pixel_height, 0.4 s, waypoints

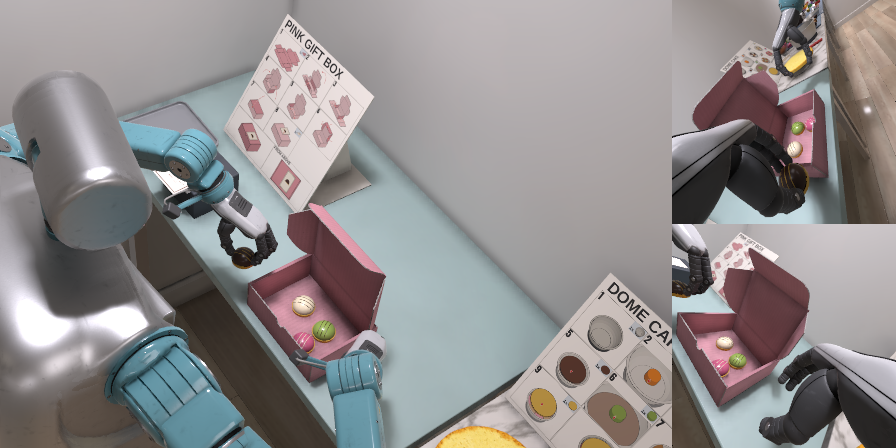R 164 1203 762, -13 98 18, 55 -8 83, 50, tips 15 14 124, 21 79 125, 4 79 125. L -26 1204 989, 1 100 0, -96 1 28, 32, tips 14 -21 124, 21 -67 125, 3 -69 125. Base. Camera 1319, 9 74 67, 99 -11 0

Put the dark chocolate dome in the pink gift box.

R350369116500500500501t500500500i500500500m500500500 L279283101499539500485t500493499i500503499m500503499 B500500500
